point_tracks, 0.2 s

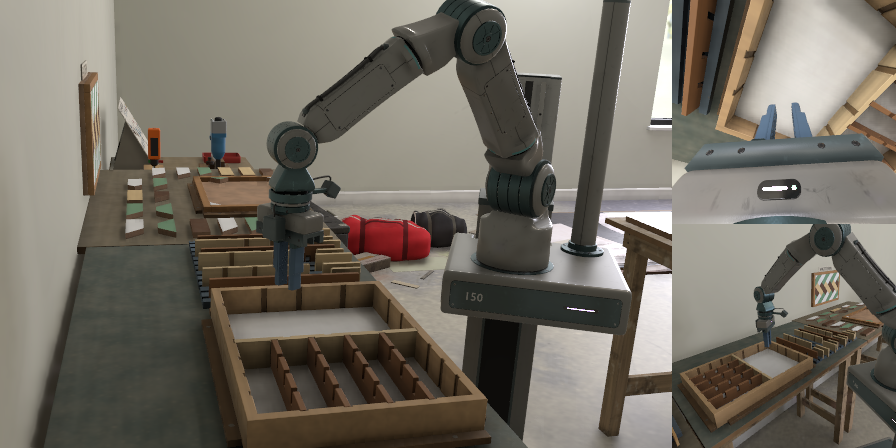R -80 92 1213, -5 97 26, 73 21 -65, 21. Base. Camera 502, 5 -96 -26
0: (289.1, 208.3, 1.182)
1: (278.3, 275.5, 1.226)
2: (295.6, 282.0, 1.199)
base: (0.000, 0.000, 0.000)

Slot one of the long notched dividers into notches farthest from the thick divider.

0: (288.3, 201.0, 1.231)
1: (279.6, 265.5, 1.277)
2: (292.7, 272.3, 1.245)
